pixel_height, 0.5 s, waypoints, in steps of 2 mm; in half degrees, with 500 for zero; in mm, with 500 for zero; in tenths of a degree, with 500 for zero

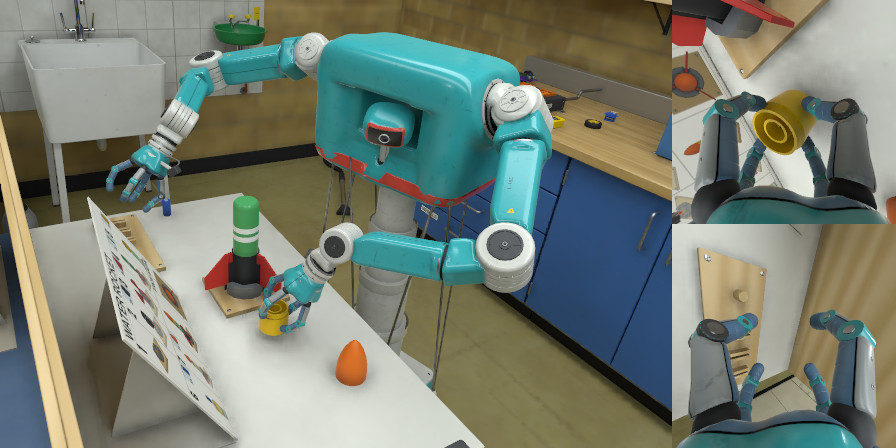R -422 593 1123, -46 76 -46, -88 -46 12, 76, tips 0 -45 123, 44 0 123, 0 44 123, -45 0 123. L -59 700 879, -55 84 3, 63 38 68, 55, tips 0 34 123, 34 0 123, 0 -35 123, -35 0 123. Base. Camera 1512, 4 48 87, 100 -9 0

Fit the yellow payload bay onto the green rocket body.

R128196459500500500501t500500500i500500500m500500500r500500500 L268255467500503500485t500486496i481500494m500520494r520500494 B500500500
